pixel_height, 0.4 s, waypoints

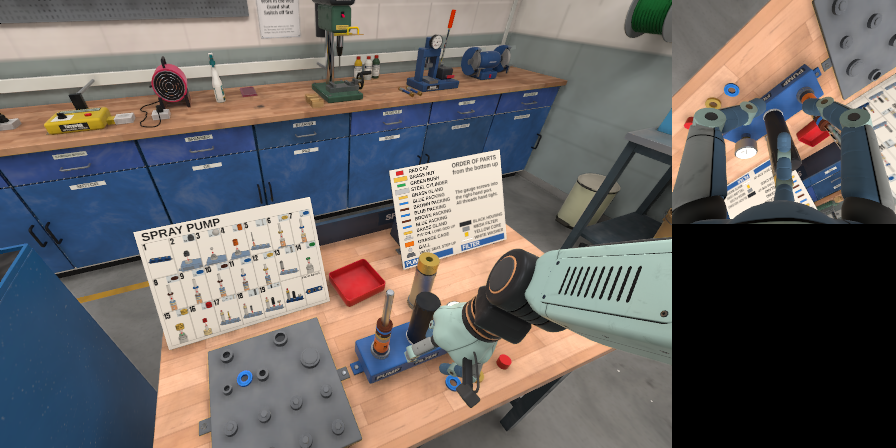R 169 512 274, -22 95 21, -68 -30 67, 48, tips 0 -32 146, 28 16 146, -28 16 147. Base. Camera 669, 0 62 78, 100 0 0

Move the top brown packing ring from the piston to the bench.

R396328152513492511501t500500500i500500500m500500500 B500500500
